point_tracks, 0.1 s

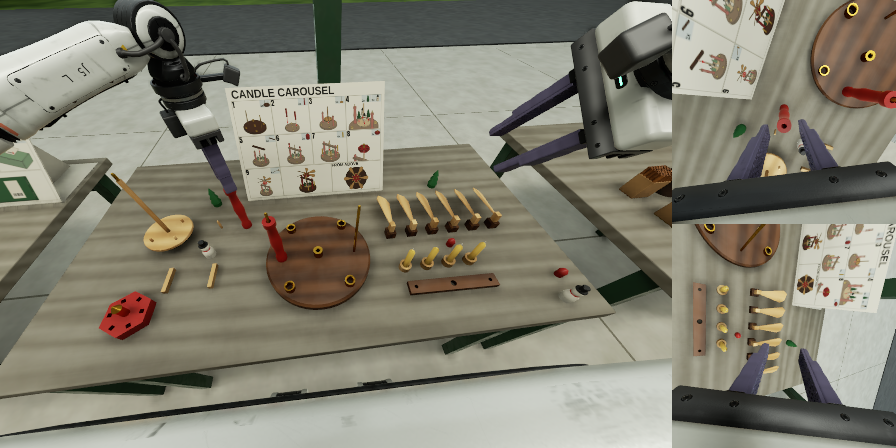R 269 -122 359, -11 9 99, -6 -99 8, 50. L -249 -100 504, 0 62 78, 60 63 -50, 48. Base. Head -6 52. Camera 499, 0 -62 -78
0: (598.4, 99.2, 0.240)
1: (505.7, 168.1, 0.356)
2: (500.2, 126.0, 0.362)
10: (198.8, 127.6, 0.410)
11: (229.5, 186.9, 0.487)
12: (218.9, 170.8, 0.521)
base: (0.000, 0.000, 0.000)
head: (-0.098, 0.900)

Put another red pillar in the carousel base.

10: (201.8, 134.3, 0.420)
11: (231.4, 191.3, 0.497)
12: (220.9, 175.2, 0.531)
